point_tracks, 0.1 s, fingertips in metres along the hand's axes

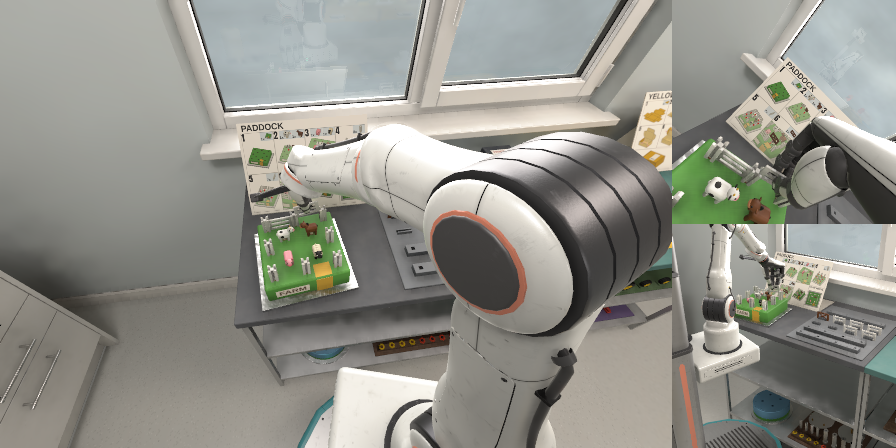R -89 -56 823, 6 56 83, -23 -80 56, 0, tips 21 54 176, 34 73 179, 9 74 178, -15 61 79, -31 59 72. Base. Camera 744, 0 -65 -76
0: (296.9, 174.4, 0.724)
1: (304.8, 206.3, 0.817)
2: (303.6, 201.0, 0.829)
3 thumb: (0.021, 0.054, 0.176)
4 index: (0.034, 0.073, 0.179)
5 middle: (0.009, 0.074, 0.178)
6 ring: (-0.015, 0.061, 0.079)
7 little: (-0.031, 0.059, 0.072)
base: (0.000, 0.000, 0.000)

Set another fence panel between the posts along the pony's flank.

0: (302.7, 177.6, 0.735)
1: (306.5, 209.3, 0.828)
2: (305.4, 204.0, 0.839)
3 thumb: (0.022, 0.065, 0.173)
4 index: (0.033, 0.069, 0.177)
5 middle: (0.009, 0.070, 0.176)
6 ring: (-0.015, 0.062, 0.079)
